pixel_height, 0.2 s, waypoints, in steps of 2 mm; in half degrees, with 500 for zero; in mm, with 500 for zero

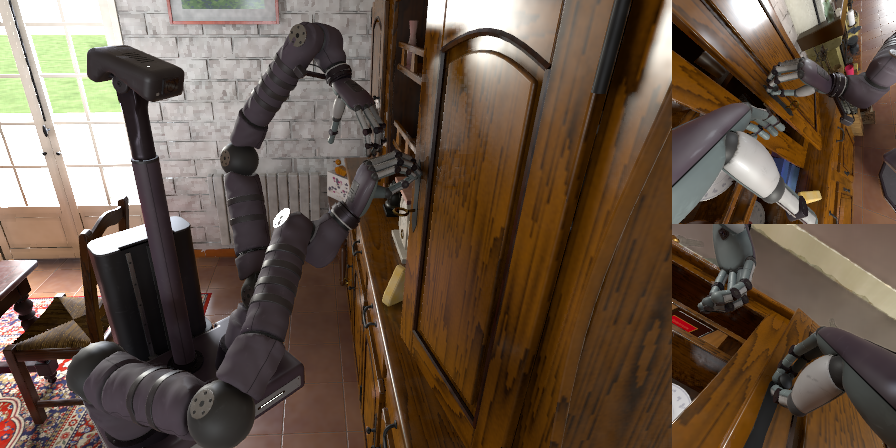R 157 302 850, 96 -11 25, -12 -99 3, 2, tips 15 35 139, 21 53 141, 4 51 140, -13 47 136, -27 49 121. L 33 290 1013, 0 100 0, -68 0 73, 114, tips 15 24 137, 21 -109 141, 4 -109 141, -13 -110 136, -28 -111 118. Camera 1807, 0 44 90, 100 0 0

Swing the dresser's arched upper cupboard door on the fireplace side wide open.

R383175754500482500498t501512496i499493498m500496498r500499500 L349144759500500500500
